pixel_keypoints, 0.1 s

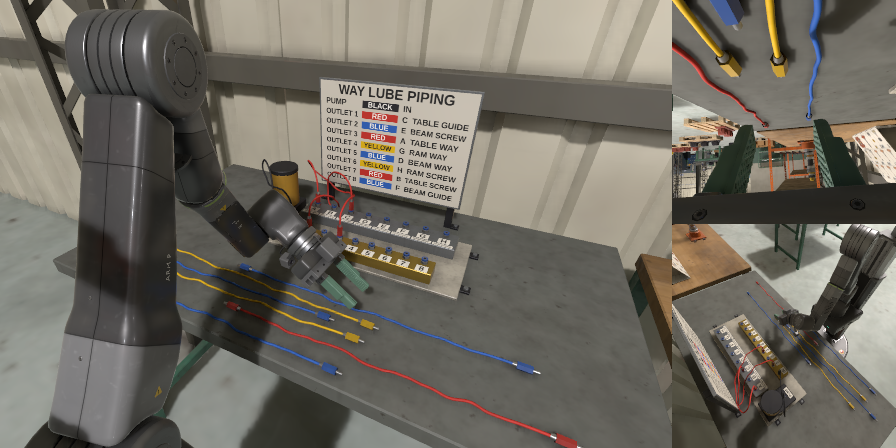R 37 133 685, 72 69 -4, 49 -47 74, 44. Base. Camera 1356, 0 -85 -53

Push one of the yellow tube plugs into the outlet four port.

R474537501514612512523591491 B500500500
